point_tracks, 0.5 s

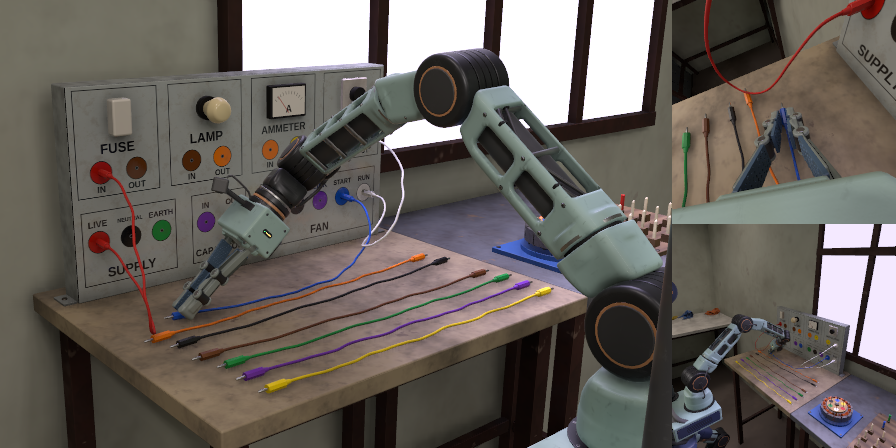R -222 120 1309, -62 77 -17, -53 -25 81, 11. Base. Camera 504, 2 -96 -28
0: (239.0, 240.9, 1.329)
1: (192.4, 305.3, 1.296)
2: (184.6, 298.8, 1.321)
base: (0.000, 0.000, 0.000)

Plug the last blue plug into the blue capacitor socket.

0: (249.9, 234.5, 1.333)
1: (201.3, 296.8, 1.308)
2: (196.6, 292.6, 1.324)
